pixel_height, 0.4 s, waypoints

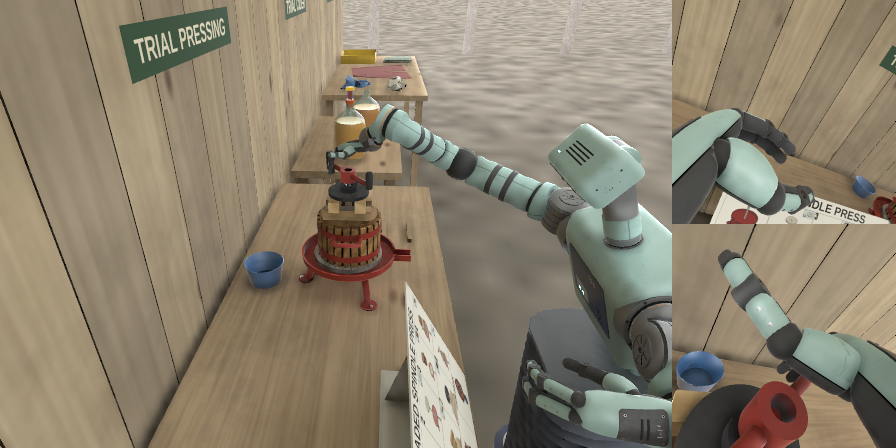R 4 468 1123, -27 96 -9, -75 -15 64, 30, tips 101 29 35, 18 71 106, 4 72 105. L 235 385 352, -24 31 92, 97 0 25, 34, tips 13 -15 105, 20 -62 105, 6 -63 105. Base. Camera 816, -1 48 87, 100 2 0

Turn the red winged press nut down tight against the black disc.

R371173347500500500501t500500500i500499500m499499500 L553368431t500500500i500500500m500500500 B500500500
